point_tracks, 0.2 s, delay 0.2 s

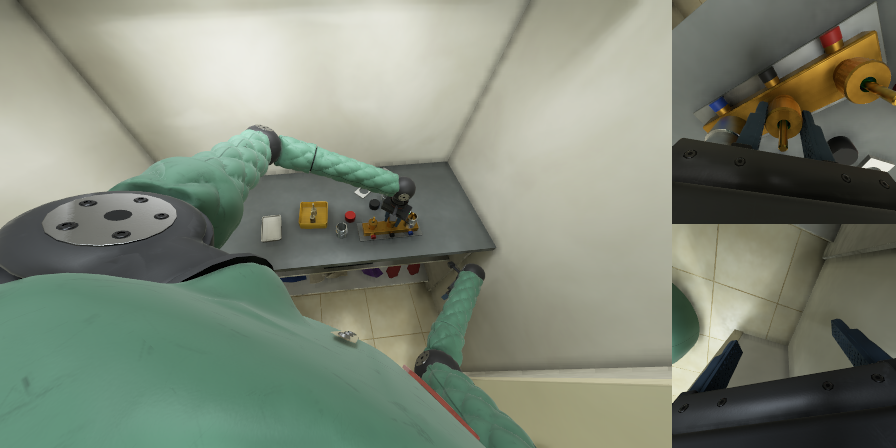R 571 325 1106, 1 56 83, 78 -52 35, 110. L 246 -12 986, 1 56 83, -81 -49 33, 39. Base. Head 34 55. Camera 1677, 0 -56 -83
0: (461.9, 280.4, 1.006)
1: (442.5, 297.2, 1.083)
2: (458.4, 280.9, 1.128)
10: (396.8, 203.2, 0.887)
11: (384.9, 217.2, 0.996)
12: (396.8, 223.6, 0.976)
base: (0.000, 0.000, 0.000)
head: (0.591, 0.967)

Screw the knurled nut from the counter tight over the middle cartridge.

0: (461.9, 280.4, 1.007)
1: (442.5, 297.2, 1.084)
2: (458.4, 280.9, 1.128)
10: (396.8, 203.2, 0.886)
11: (383.4, 216.5, 0.998)
12: (398.5, 224.5, 0.973)
